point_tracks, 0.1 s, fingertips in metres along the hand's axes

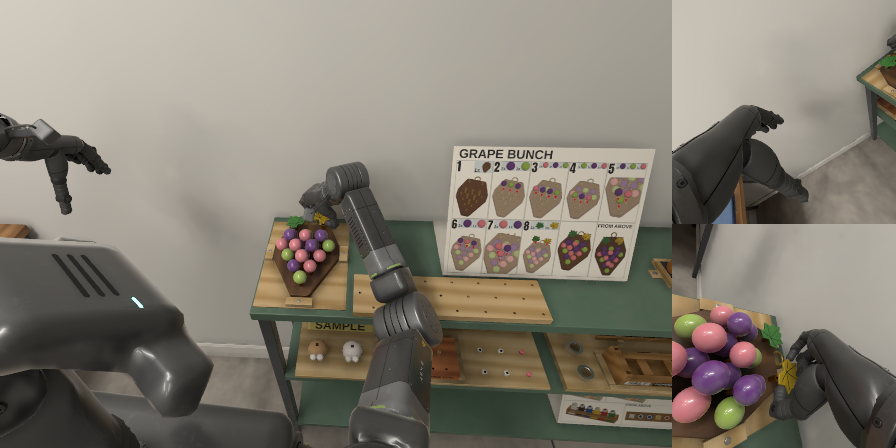R -39 -8 954, 13 62 78, -73 -47 49, 25, tips 15 19 106, 16 74 108, 6 45 63, -10 43 56, -22 41 51. L -469 -69 697, 3 72 69, -11 69 -71, 96, tips 15 12 123, 21 -106 124, 4 -106 125, -13 -107 122, -28 -104 102. Base. Camera 714, -2 -72 -70
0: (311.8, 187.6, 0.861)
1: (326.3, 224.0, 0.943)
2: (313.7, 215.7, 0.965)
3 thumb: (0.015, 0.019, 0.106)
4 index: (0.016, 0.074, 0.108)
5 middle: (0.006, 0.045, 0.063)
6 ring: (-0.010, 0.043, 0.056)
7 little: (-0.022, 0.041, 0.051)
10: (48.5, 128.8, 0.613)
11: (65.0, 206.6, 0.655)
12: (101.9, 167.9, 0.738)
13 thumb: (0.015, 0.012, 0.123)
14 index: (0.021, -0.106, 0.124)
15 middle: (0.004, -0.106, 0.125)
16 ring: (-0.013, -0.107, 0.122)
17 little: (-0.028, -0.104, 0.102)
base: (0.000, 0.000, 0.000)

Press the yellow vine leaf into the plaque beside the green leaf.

0: (312.2, 192.2, 0.871)
1: (324.4, 226.5, 0.957)
2: (316.0, 220.9, 0.972)
3 thumb: (0.015, 0.026, 0.105)
4 index: (0.017, 0.066, 0.106)
5 middle: (0.006, 0.044, 0.063)
6 ring: (-0.010, 0.043, 0.055)
7 little: (-0.021, 0.041, 0.052)
10: (48.6, 128.8, 0.613)
11: (65.0, 206.6, 0.655)
12: (101.8, 167.9, 0.738)
